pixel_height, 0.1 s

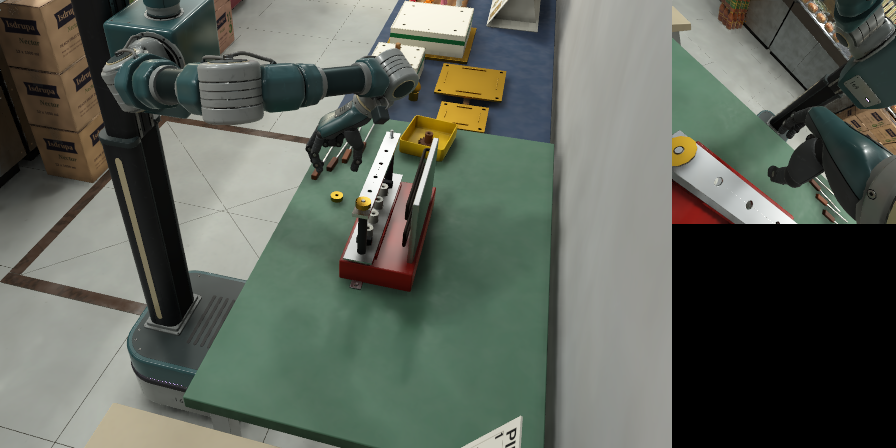R 6 724 1038, 1 100 0, -99 1 10, 54, tips 15 12 124, 24 81 126, 6 82 125, -10 40 66, -22 39 59. Base. Camera 918, 0 65 76, 100 -1 0

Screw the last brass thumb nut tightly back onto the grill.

R334164178500453501501t499499500i500500500m500500500r500500500l500500500
